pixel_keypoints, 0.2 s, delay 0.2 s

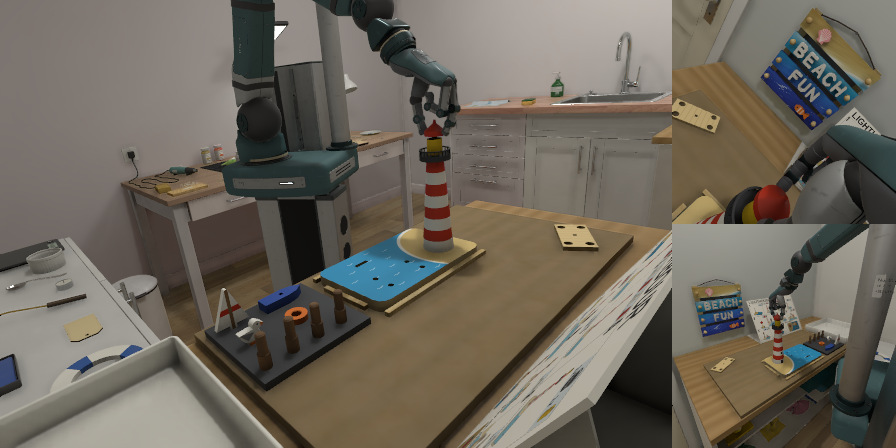R 176 -173 738, 10 93 36, 71 19 -68, 18, tips 16 24 124, 15 70 125, 7 45 63. Base. Camera 1239, -12 -93 -34

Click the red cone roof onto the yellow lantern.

R596250501586357503607358498t500497500i500504500m500500500 B500500500
